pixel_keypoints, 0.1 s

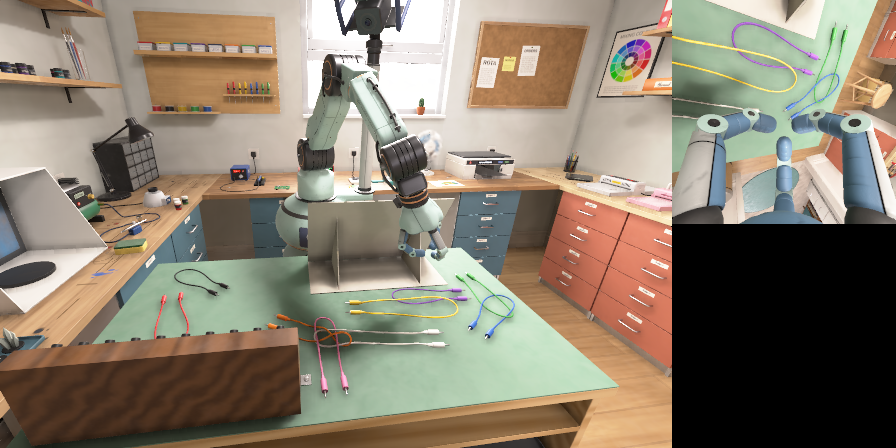R 225 71 719, 36 80 47, 92 -23 -31, 20, tips 0 -18 133, 15 9 133, -15 9 133. Base. Camera 1339, 1 -93 -38

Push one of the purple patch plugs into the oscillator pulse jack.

R589506535595564533615560517t500500500i500500500m500500500 B500500500
